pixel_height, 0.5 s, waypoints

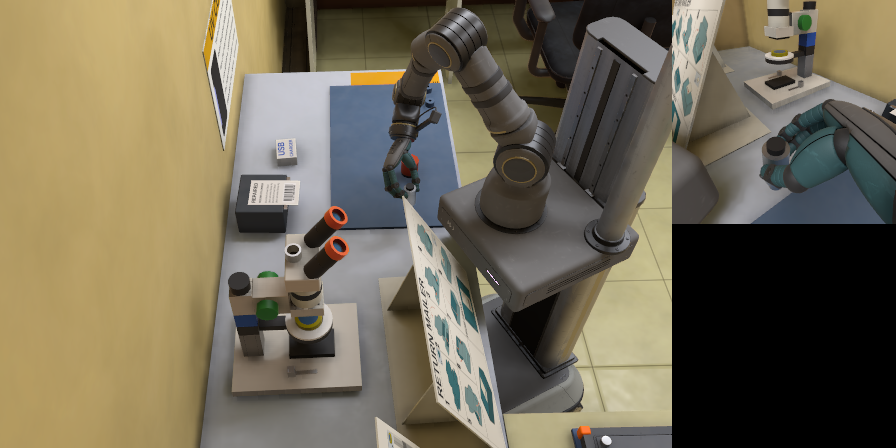R 130 1104 1023, 41 71 -58, -82 0 -57, 20, tips 13 22 104, 18 55 105, 3 55 105. Base. Camera 1225, -2 76 64, 100 3 0

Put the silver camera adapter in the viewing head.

R361179267500503502486t501518494i499488496m501492497 B500500500
